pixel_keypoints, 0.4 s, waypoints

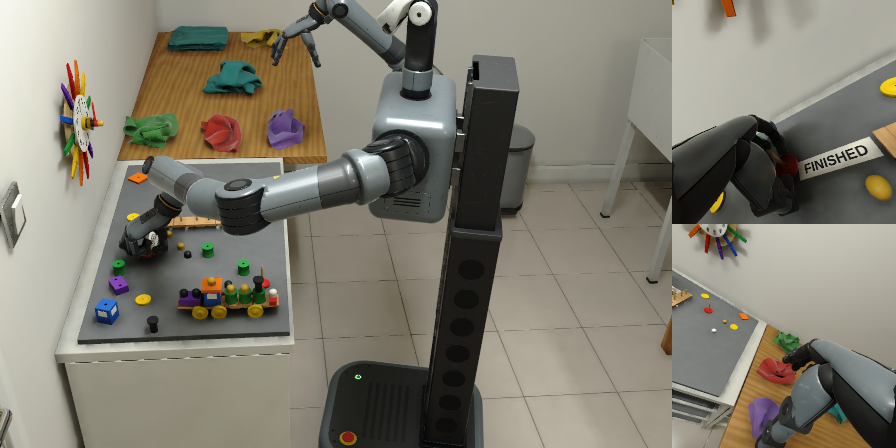R -111 -456 2066, -3 83 55, -99 -10 10, 96, tips 17 -13 122, 29 106 123, 6 107 125, -18 107 121. L -453 74 1752, -3 83 55, 93 -17 32, 16, tips 17 -23 108, 26 -66 109, 6 -44 73, -13 -40 64. Base. Camera 1073, 3 -83 -55

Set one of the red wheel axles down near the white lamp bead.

R460194500 L308433486318499485309501488t501489497i499511496m500500495r500500495
